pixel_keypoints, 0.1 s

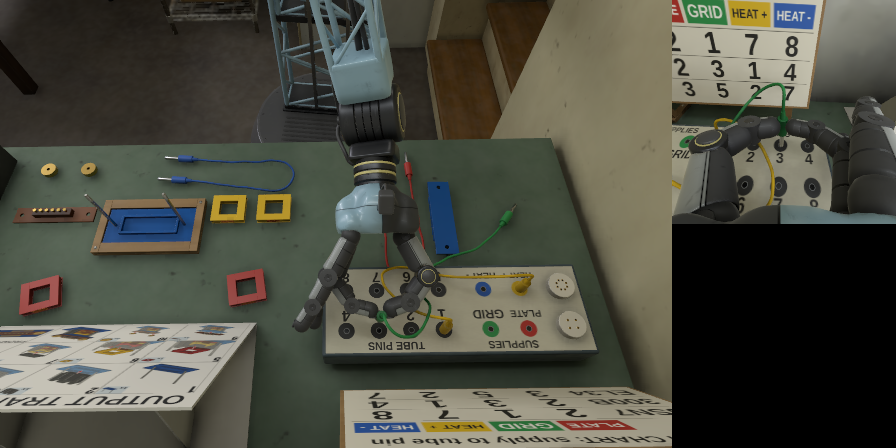R 59 121 558, 2 99 -13, -100 3 2, 6, tips 0 -17 159, 30 102 174, 0 12 160, -30 90 178. Camera 678, -2 -48 -88

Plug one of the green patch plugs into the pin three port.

R539503504550635500536636500t500510495i500504497m500484492r500502499
